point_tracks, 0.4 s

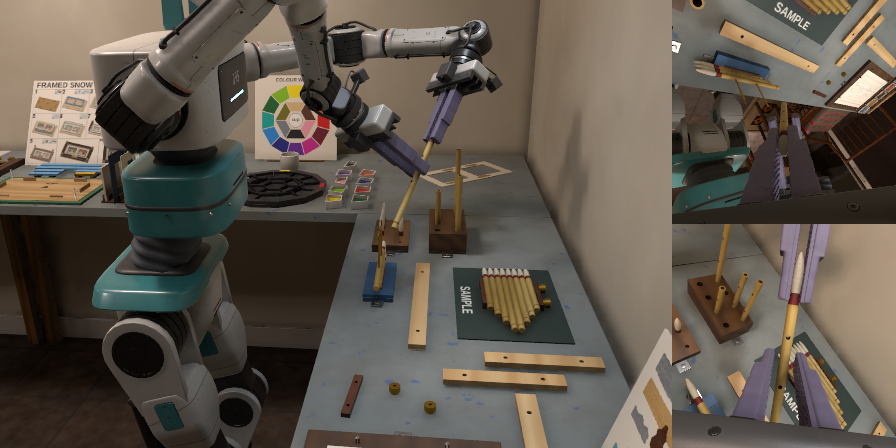R 159 -110 1314, 73 51 46, 56 -5 -83, 24. L 197 -175 1343, -40 86 -32, 56 -5 -83, 10. Base. Camera 628, -3 -93 -37
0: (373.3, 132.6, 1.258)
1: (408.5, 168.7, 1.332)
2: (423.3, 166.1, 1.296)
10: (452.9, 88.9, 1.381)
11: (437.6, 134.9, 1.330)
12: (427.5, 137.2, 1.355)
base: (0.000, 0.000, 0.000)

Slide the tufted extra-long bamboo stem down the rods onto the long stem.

0: (373.3, 132.6, 1.258)
1: (412.4, 168.0, 1.322)
2: (419.1, 166.8, 1.305)
10: (452.8, 88.9, 1.381)
11: (435.8, 135.3, 1.334)
12: (429.1, 136.9, 1.351)
